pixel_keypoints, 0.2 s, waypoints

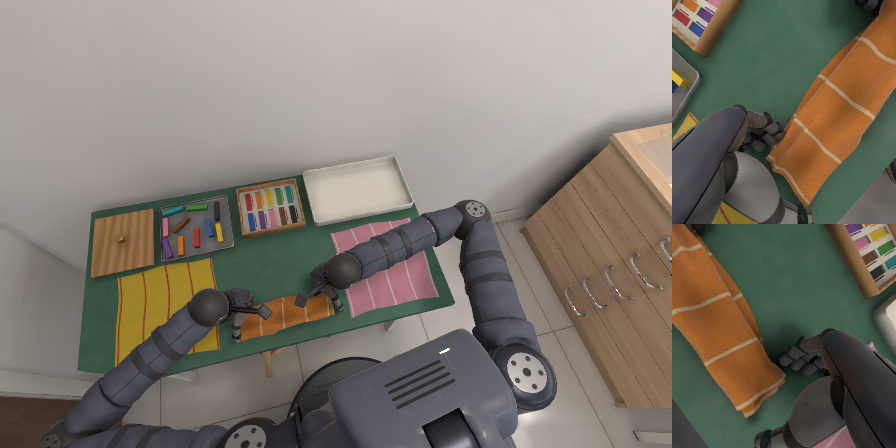R -18 188 913, 19 70 68, -57 -49 66, 77, tips 14 -1 124, 21 89 126, 4 93 125, -13 95 121, -27 93 108. L -233 244 874, -6 77 64, -6 64 -77, 77, tips 15 1 124, 21 -90 126, 4 -94 125, -13 -95 121, -27 -93 108. Base. Camera 924, 3 -47 -88

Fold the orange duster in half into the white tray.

R481559508503620504481583509t500500500i499507499m499503500r500500500l499502499 L401593506400667502411614508t500500500i499492499m500498500r500501501l500496498 B501500500
